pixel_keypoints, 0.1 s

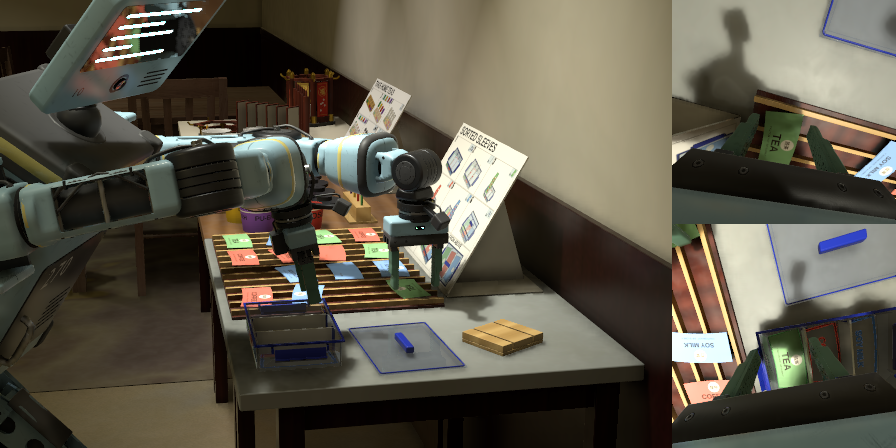R -45 112 1796, 20 94 26, 21 22 -95, 68. L 146 104 1946, 0 97 25, -97 6 -22, 67. Base. Camera 625, 0 -97 -25

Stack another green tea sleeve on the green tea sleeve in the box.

R453485481 L577499503555595503599590503 B500500500
